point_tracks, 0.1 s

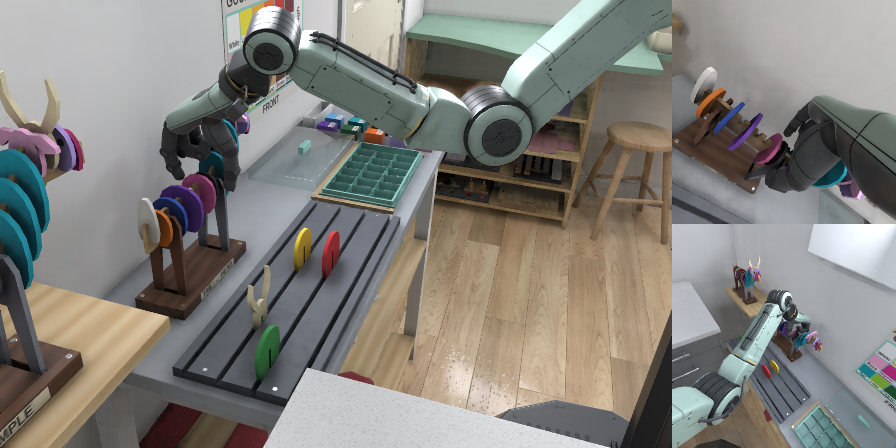R -210 -76 988, -1 79 61, -95 -20 24, 46, tips 19 11 149, 19 101 150, 8 52 89, -13 48 79. Base. Camera 580, 3 -87 -50
0: (192.5, 106.3, 0.915)
1: (221.0, 178.7, 0.980)
2: (183.8, 171.1, 0.996)
3: (0.019, 0.011, 0.149)
4: (0.019, 0.101, 0.150)
5: (0.008, 0.052, 0.089)
6: (-0.013, 0.048, 0.079)
base: (0.000, 0.000, 0.000)

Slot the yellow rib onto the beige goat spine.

0: (195.4, 88.7, 0.901)
1: (224.1, 162.8, 0.968)
2: (185.2, 156.2, 0.981)
3: (0.019, 0.012, 0.149)
